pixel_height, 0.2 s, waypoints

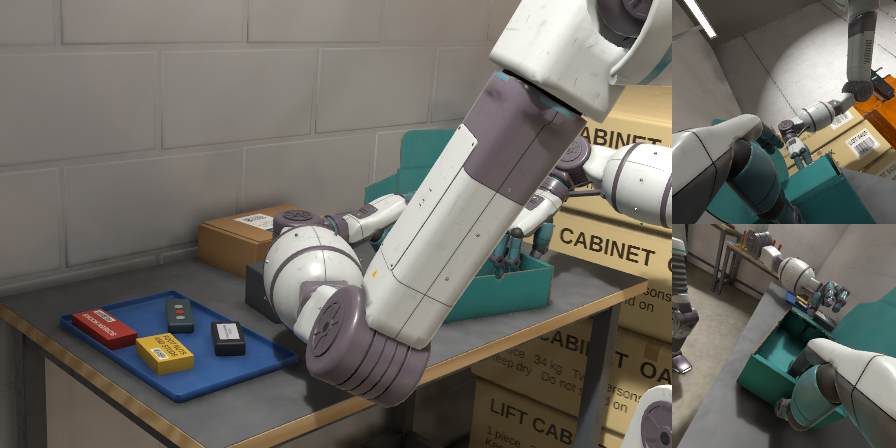R 389 537 1595, -3 100 -2, -87 -4 -49, 3, tips 21 46 152, 30 69 153, 5 70 153. L 183 454 1480, 69 58 43, -49 82 -31, 116, tips 21 11 153, 30 -126 154, 6 -126 155. Base. Camera 571, 2 27 96, 100 -6 0

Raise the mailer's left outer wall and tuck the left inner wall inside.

R518276034500500500497t500528488i500481492m501492496 L418247115499494501496t500497501i500500500m500500500 B500500500
